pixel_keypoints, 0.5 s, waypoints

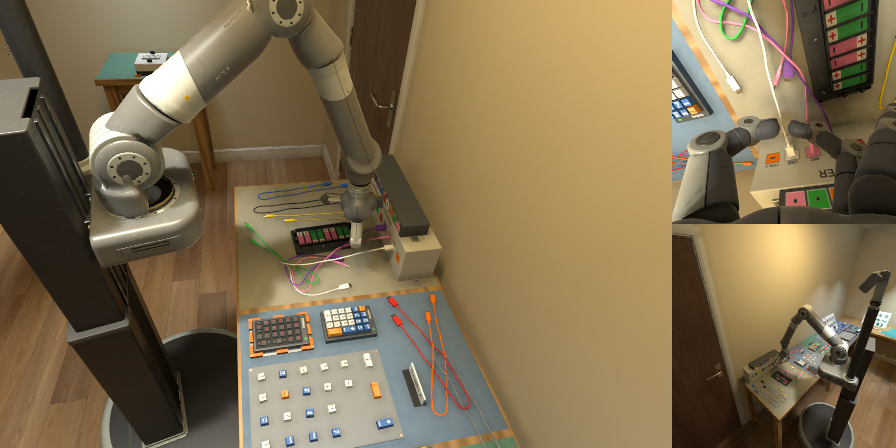R 61 39 1152, 0 75 67, 11 -66 74, 9, tips 0 -18 158, 30 125 157, 0 15 160, -30 124 156. Base. Camera 1716, 7 -73 -68

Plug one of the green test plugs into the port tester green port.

R499465508492518507503510504t500500500i500500500m500500500r500500500 B500500500
